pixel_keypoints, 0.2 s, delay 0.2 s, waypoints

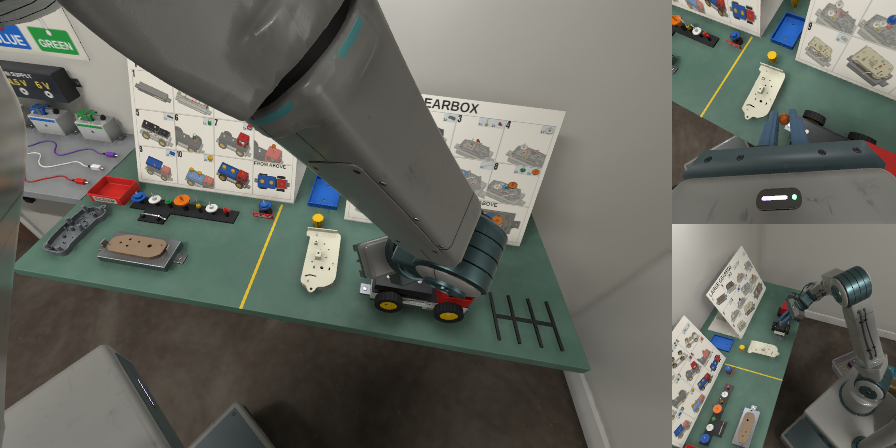R 61 44 506, -26 7 96, 93 -24 27, 15. Camera 550, 5 -66 -75

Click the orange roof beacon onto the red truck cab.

R649562508593557510602552503
